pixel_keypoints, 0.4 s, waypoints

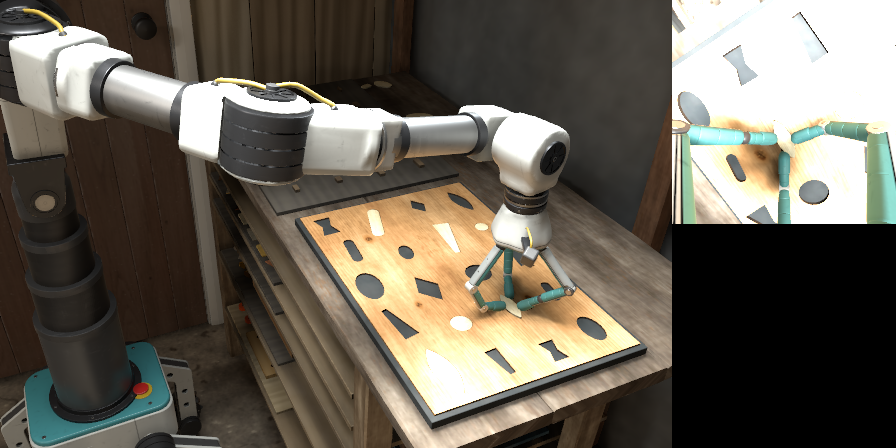R 271 144 1078, 3 84 54, -81 -29 50, 21, tips 0 -16 166, 15 8 167, -14 9 167. Base. Camera 716, 0 -83 -56

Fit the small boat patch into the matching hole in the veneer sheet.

R679543500684644499658629501t500498500i502501500m499501500
